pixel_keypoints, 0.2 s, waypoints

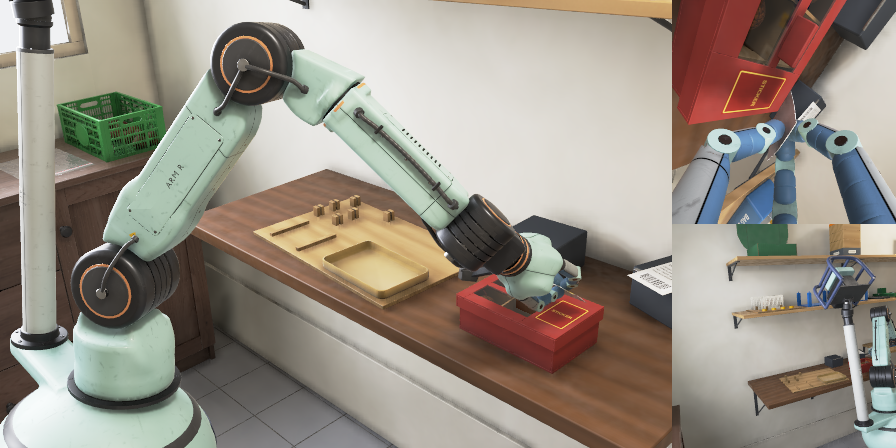R 334 92 1093, 63 32 70, 43 -90 3, 0, tips 0 -8 146, 6 4 146, -6 4 146. Base. Camera 675, -5 -91 -41

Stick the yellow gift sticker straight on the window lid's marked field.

R686558503t500509495i490493493m510493493
